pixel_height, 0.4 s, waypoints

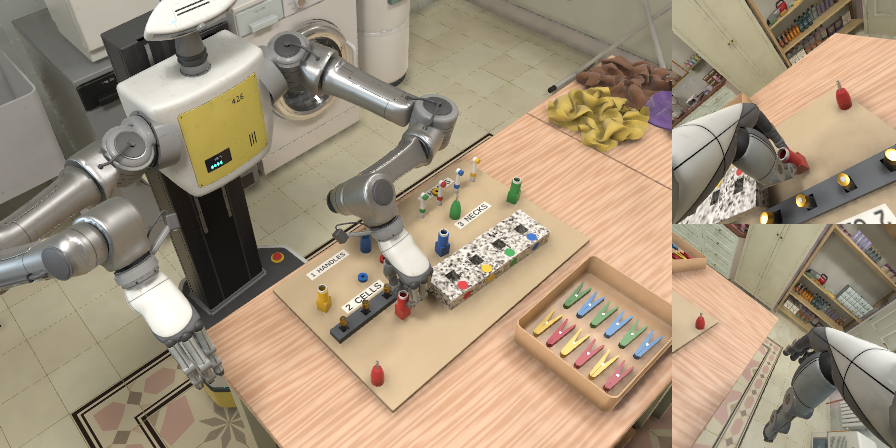R -277 827 515, 0 100 0, 64 0 -76, 104, tips 9 -10 133, 25 112 135, 7 113 135, -11 113 131. L 78 999 719, 0 100 0, -68 0 73, 8, tips 16 -33 134, 17 -66 135, 7 -47 77, -11 -44 69. Base. Camera 1076, -4 73 68, 100 6 0

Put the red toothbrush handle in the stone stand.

R192345249 L431269118500499499492t501485496i502514496m500500496r500500495 B500500500
